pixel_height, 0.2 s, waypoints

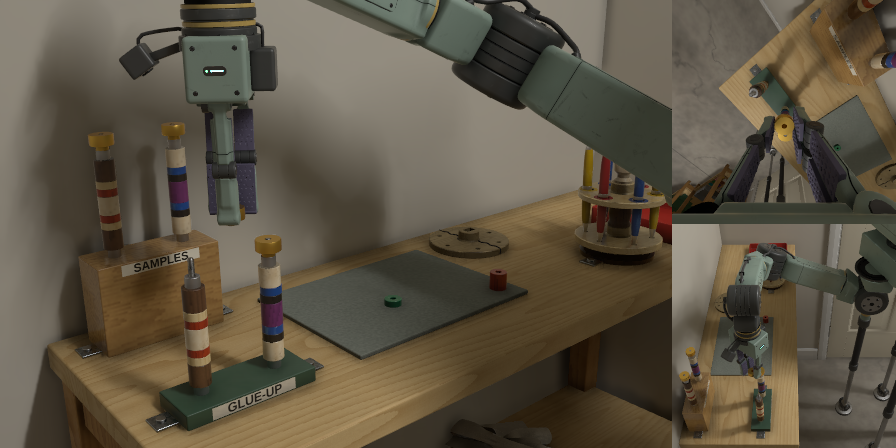R -100 187 668, 0 100 0, -1 0 100, 23. Camera 374, -1 30 95, 100 2 0

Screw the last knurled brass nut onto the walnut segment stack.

R203207188500459500477
